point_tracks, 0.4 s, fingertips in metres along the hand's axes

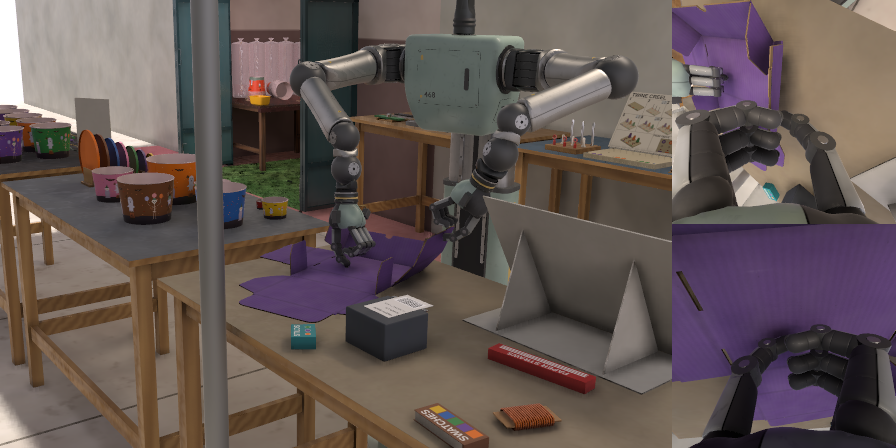R 27 94 2026, 1 100 8, 84 4 -54, 0, tips 0 1 143, 23 11 108, 0 12 108, -23 11 108. L 262 25 1876, -43 77 48, 73 61 -32, 0, tips 0 0 145, 23 -11 108, 0 -11 108, -23 -11 108. Base. Camera 625, 1 -97 -25
0: (345.5, 212.9, 2.017)
1: (342.3, 260.1, 2.032)
2: (349.0, 260.6, 2.021)
3 thumb: (0.000, 0.001, 0.143)
4 index: (0.023, 0.011, 0.108)
5 middle: (0.000, 0.012, 0.108)
6 ring: (-0.023, 0.011, 0.108)
10: (473.3, 193.4, 1.818)
11: (450.4, 236.3, 1.872)
12: (443.8, 231.1, 1.879)
13 thumb: (0.000, 0.000, 0.145)
14 index: (0.023, -0.011, 0.108)
15 middle: (0.000, -0.011, 0.108)
16 ring: (-0.023, -0.011, 0.108)
base: (0.000, 0.000, 0.000)

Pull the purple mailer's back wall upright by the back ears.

0: (345.1, 217.8, 2.022)
1: (339.2, 264.5, 2.042)
2: (350.7, 265.5, 2.024)
3 thumb: (0.000, -0.021, 0.152)
10: (466.5, 171.0, 1.793)
11: (444.4, 216.8, 1.841)
12: (437.6, 211.9, 1.848)
15 middle: (0.000, -0.012, 0.108)
